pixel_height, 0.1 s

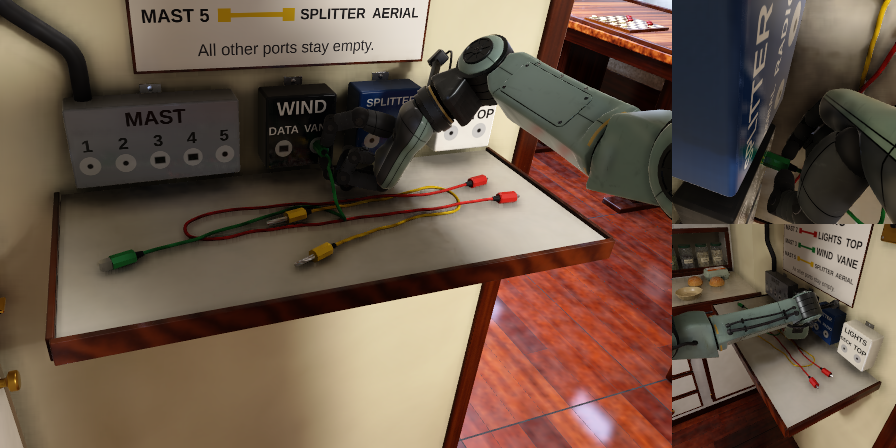R -4 351 776, -100 8 5, 8 100 -1, 5, tips 21 39 127, 24 73 132, 8 54 76, -14 52 67. Camera 415, 3 52 85, 100 -6 0

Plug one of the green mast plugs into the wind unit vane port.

R326149070500500500507t501495501i500506498m500499506r500498505
